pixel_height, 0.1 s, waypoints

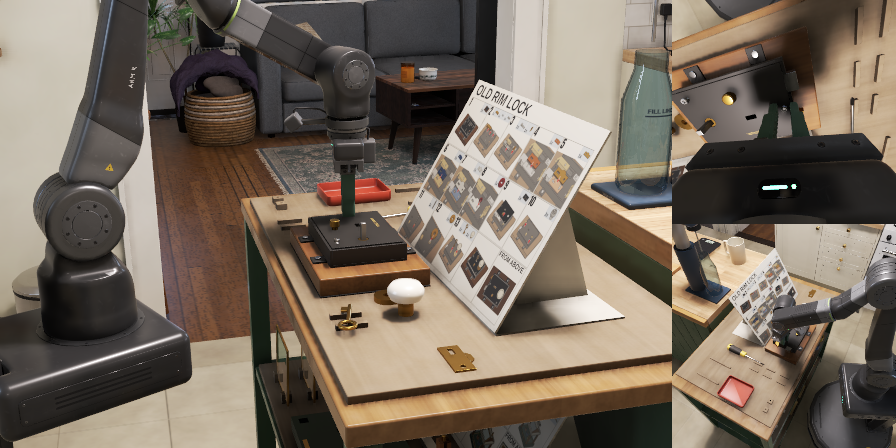R 10 455 1463, 0 100 0, -4 0 100, 17. Base. Camera 542, -1 31 95, 100 2 0

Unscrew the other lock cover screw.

R347206087500500500501 B500500500
